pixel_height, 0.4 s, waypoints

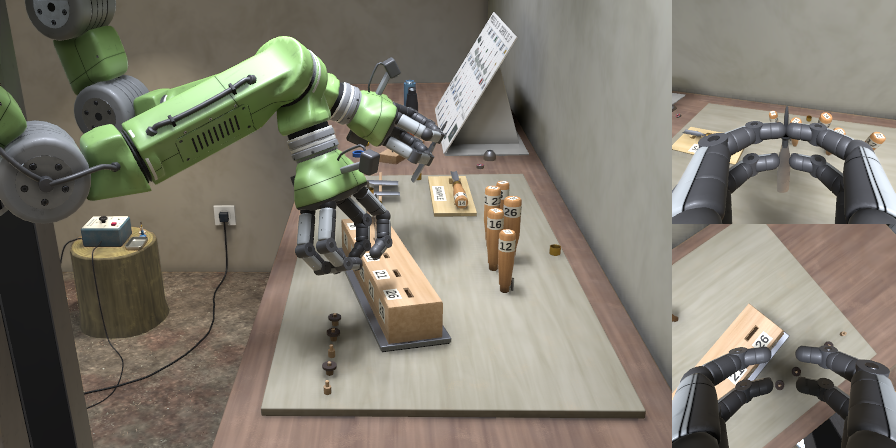R 14 421 888, 31 92 -25, -63 1 -77, 23, tips 18 -20 131, 18 19 131, -18 20 130, -18 -20 130. L 145 352 1180, 87 47 17, 15 6 -99, 0, tips 18 9 130, 18 -6 130, -18 -12 130, -18 13 131. Base. Camera 535, -1 38 93, 100 3 0

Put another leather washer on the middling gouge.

R342341062499488499501t500500500i500500500m500500500r500500500 L402163198502499452500t500495497i500509494m500509495r500490495 B500500500
